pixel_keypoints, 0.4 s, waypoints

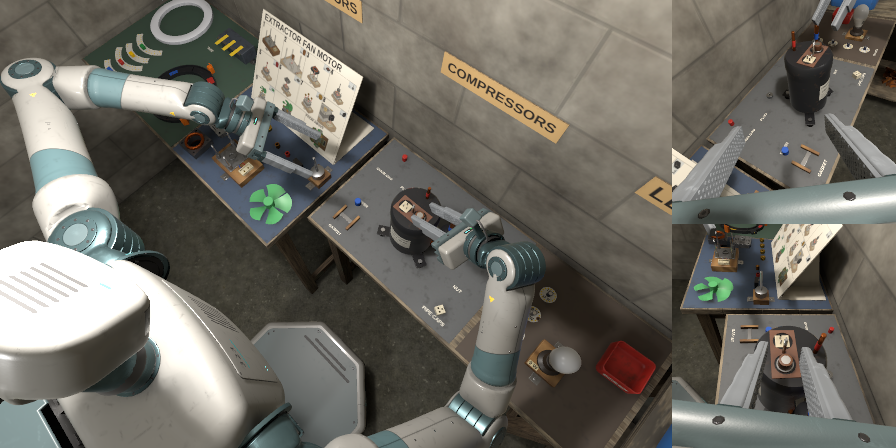R 201 -20 865, -37 -34 87, 83 -54 14, 40. L -61 -169 935, 84 33 44, -16 91 -38, 100. Base. Camera 1068, -10 -39 -91

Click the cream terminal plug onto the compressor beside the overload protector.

R634589498590558500612539498 L428362499 B500500500
